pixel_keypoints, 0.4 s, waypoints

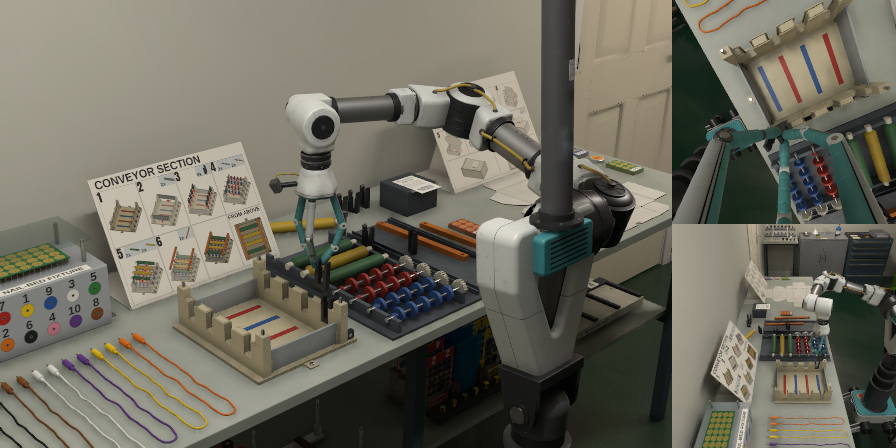R -39 73 1995, 0 92 39, 23 -38 90, 6, tips 0 -12 199, 3 2 197, -10 6 199. Base. Camera 1033, 1 -92 -39

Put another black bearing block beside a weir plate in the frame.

R424496459423584461427577459t500504498i500500500m504494498 B500500500
